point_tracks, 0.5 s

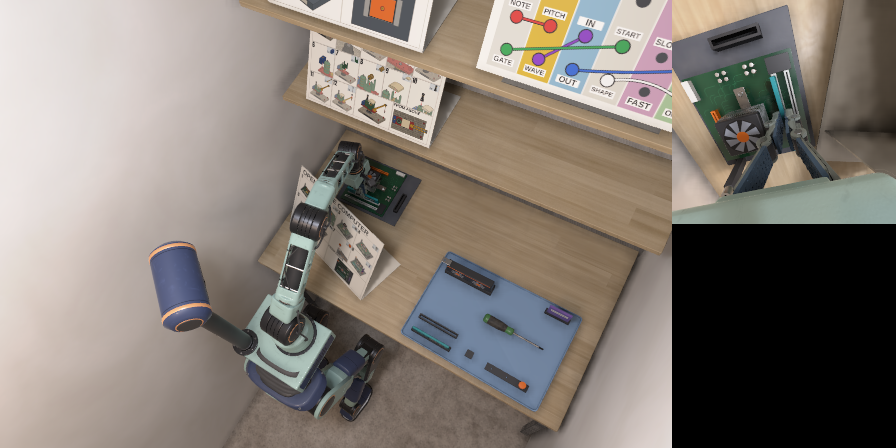R 97 -119 1979, 19 42 89, -51 81 -27, 6. Base. Camera 1800, -19 -41 -89
0: (356.1, 175.0, 1.872)
1: (362.8, 188.3, 1.982)
2: (359.3, 193.8, 1.975)
base: (0.000, 0.000, 0.000)

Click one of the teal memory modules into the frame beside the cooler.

0: (356.7, 176.6, 1.883)
1: (362.8, 190.4, 1.992)
2: (360.2, 194.7, 1.987)
